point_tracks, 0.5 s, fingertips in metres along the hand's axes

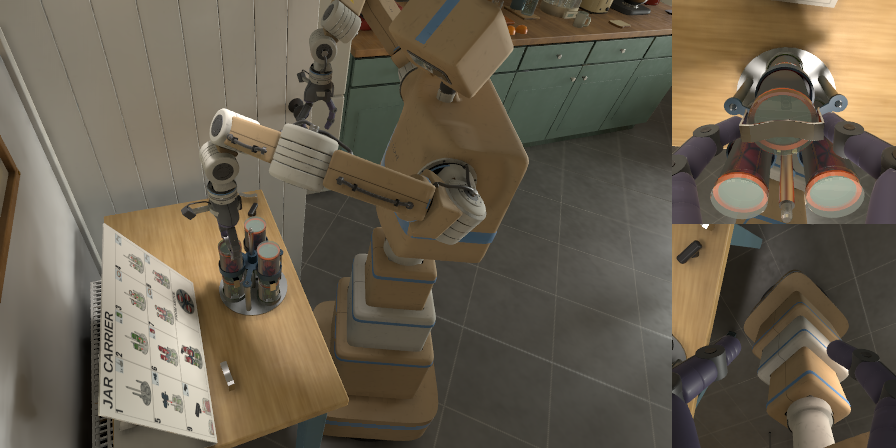R -56 -271 1223, -10 71 70, 77 -39 51, 64, tips 0 -41 146, 0 40 147. L -249 46 1000, -9 71 70, -47 -65 60, 53, tips 0 33 145, 0 -36 145. Base. Camera 955, 10 -71 -70
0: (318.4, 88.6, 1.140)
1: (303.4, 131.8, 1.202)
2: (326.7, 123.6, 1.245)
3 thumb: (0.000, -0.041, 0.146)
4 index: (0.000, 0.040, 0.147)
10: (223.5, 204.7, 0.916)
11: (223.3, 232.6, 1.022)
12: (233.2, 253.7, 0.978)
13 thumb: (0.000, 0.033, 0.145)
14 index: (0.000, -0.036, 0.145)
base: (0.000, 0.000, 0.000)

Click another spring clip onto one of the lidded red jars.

0: (318.3, 88.6, 1.140)
1: (303.3, 131.9, 1.202)
2: (326.6, 123.6, 1.245)
10: (223.7, 204.8, 0.918)
11: (223.0, 231.5, 1.026)
12: (234.0, 255.0, 0.977)
13 thumb: (0.000, 0.037, 0.145)
14 index: (0.000, -0.040, 0.146)
